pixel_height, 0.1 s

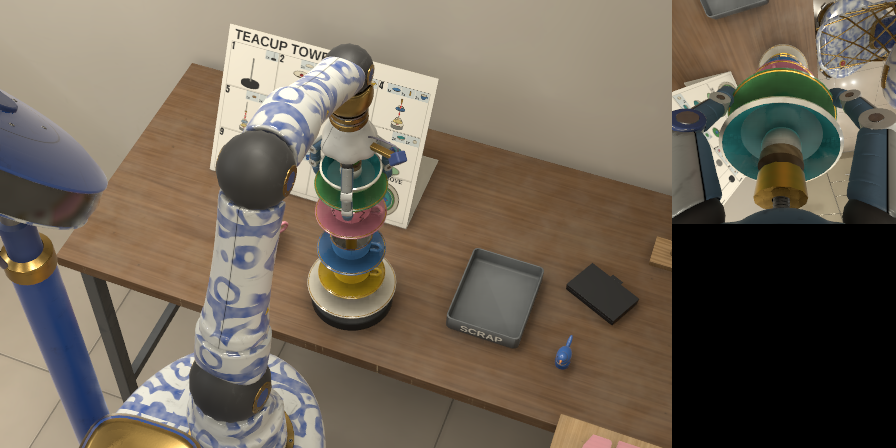R -2 1369 1188, 0 100 0, -90 0 -43, 108, tips 0 -65 148, 52 29 147, -53 29 147. Camera 1686, -1 78 63, 100 2 0

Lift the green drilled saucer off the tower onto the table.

R349181322500500500485t500512501i481491500m519490500
